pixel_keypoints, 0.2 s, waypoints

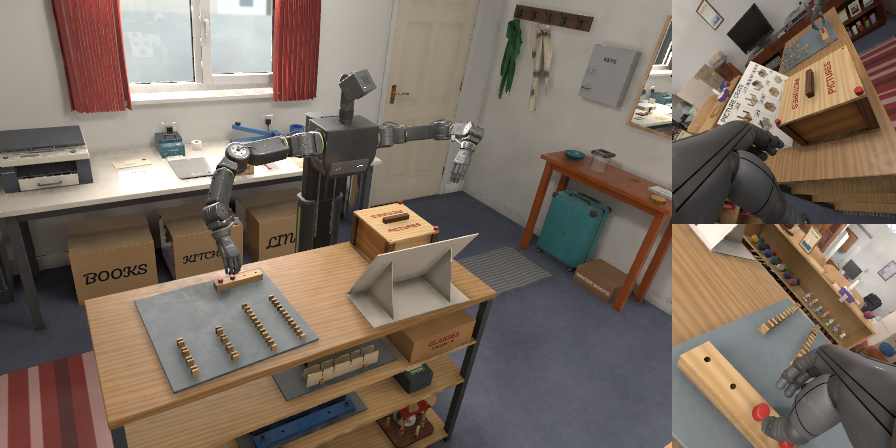R -364 156 1715, -9 87 48, 63 42 -65, 30, tips 13 18 105, 18 61 105, 4 61 106, -10 61 102, -23 63 92. L 509 -204 2073, -9 87 48, 48 -39 79, 81, tips 13 10 103, 18 -89 104, 3 -90 105, -11 -90 102, -24 -88 86. Base. Camera 1079, 9 -87 -48

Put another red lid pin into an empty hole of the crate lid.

R396530508393567507400577508t500500500i500500500l500500500 L624388500621422500614433500 B500501500
